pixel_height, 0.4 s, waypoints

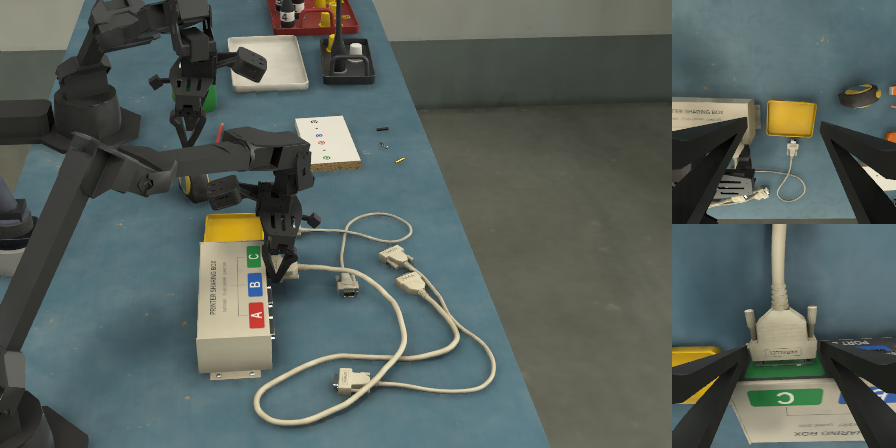R -88 838 1221, -15 99 0, 10 2 -99, 66. L -218 670 1330, -6 100 2, -7 -2 100, 66. Camera 886, 1 53 85, 100 -1 0

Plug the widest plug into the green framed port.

R273251070500500500499 L190133216
